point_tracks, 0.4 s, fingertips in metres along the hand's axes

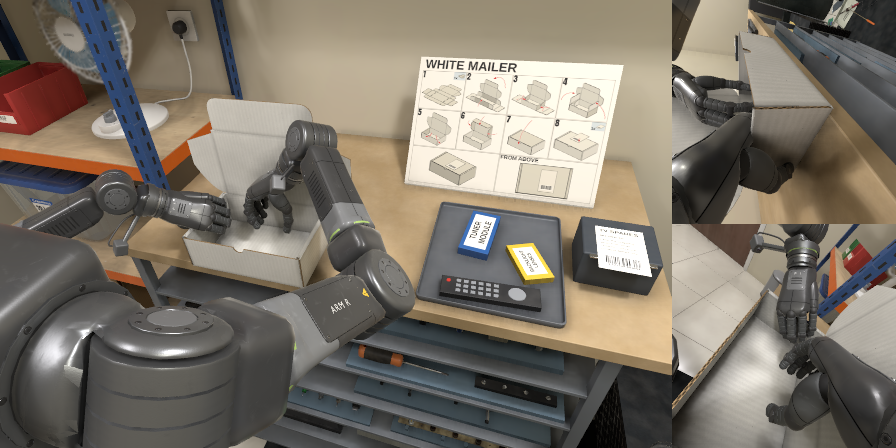R -131 2 911, 7 78 62, -93 -17 32, 51, tips 15 14 124, 21 80 125, 4 80 125, -13 81 122, -27 83 109. L -266 7 983, 26 19 95, -95 -14 28, 5, tips 14 -38 123, 21 -58 124, 5 -59 124, -12 -59 121, -27 -60 109. Base. Camera 1470, -7 -78 -62
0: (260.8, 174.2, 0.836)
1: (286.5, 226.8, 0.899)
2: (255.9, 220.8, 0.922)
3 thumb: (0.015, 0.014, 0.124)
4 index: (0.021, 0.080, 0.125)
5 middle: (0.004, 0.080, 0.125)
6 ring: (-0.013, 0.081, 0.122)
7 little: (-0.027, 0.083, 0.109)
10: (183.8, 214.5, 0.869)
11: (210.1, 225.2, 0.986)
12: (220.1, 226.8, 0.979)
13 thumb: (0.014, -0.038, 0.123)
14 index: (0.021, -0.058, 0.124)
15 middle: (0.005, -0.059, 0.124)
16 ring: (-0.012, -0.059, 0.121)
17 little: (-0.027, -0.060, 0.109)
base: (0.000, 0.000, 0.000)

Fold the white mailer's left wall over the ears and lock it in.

0: (263.4, 136.8, 0.829)
1: (289.8, 192.6, 0.892)
2: (257.5, 187.2, 0.916)
3 thumb: (0.015, 0.012, 0.124)
5 middle: (0.004, 0.082, 0.125)
6 ring: (-0.013, 0.082, 0.122)
7 little: (-0.027, 0.084, 0.109)
10: (193.8, 204.3, 0.899)
11: (219.5, 215.1, 1.015)
12: (227.2, 216.2, 1.010)
13 thumb: (0.015, -0.044, 0.121)
14 index: (0.021, -0.055, 0.123)
15 middle: (0.005, -0.056, 0.123)
16 ring: (-0.012, -0.058, 0.121)
17 little: (-0.027, -0.059, 0.109)
